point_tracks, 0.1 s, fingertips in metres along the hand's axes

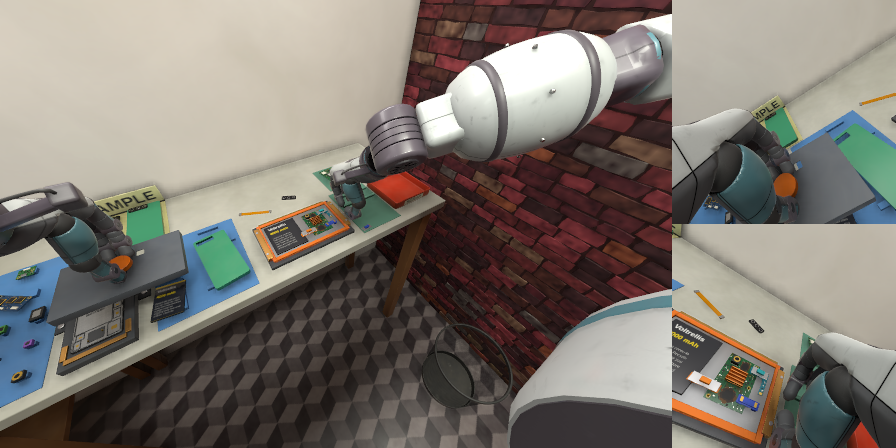R 26 -37 588, 1 71 70, -43 -63 64, 5, tips 25 40 134, 26 77 135, 8 54 93. L -360 63 378, 1 69 72, 53 61 -59, 27, tips 21 -35 153, 34 -83 155, 9 -83 154. Base. Camera 429, 0 -71 -70
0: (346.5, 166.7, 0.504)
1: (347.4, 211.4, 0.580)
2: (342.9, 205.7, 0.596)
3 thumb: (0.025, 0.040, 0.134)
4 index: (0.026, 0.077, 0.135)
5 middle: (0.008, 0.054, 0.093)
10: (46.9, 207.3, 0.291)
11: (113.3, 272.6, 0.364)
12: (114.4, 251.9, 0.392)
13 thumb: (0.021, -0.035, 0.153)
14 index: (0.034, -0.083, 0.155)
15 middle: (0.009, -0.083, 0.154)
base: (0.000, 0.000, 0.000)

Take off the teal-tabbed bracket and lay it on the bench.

0: (328.7, 165.2, 0.516)
1: (331.8, 209.2, 0.592)
2: (327.9, 203.7, 0.608)
4 index: (0.026, 0.076, 0.135)
10: (46.5, 207.3, 0.291)
11: (113.3, 268.9, 0.369)
12: (114.0, 255.0, 0.388)
13 thumb: (0.022, -0.045, 0.151)
14 index: (0.033, -0.077, 0.153)
15 middle: (0.009, -0.078, 0.152)
